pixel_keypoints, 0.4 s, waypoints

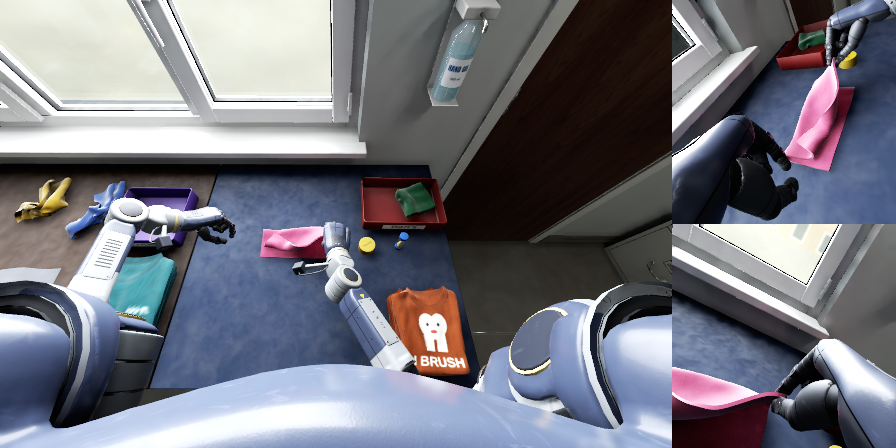R -31 38 758, -20 6 98, 7 -99 8, 0, tips 14 40 124, 16 53 126, 6 45 63, -10 43 56, -22 42 51. L -324 41 716, 23 58 78, -72 64 -26, 1, tips 16 -35 122, 17 -59 122, 6 -43 73, -9 -40 65, -21 -39 59. Base. Head 0 60. Camera 777, 0 -50 -87

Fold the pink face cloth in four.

R493488432487509438487495444t507544473i510456470m500500501r500500500l500500500 L357478507386523488395510494t499510503i498491503m500500501r500500501l500500501 B500500500
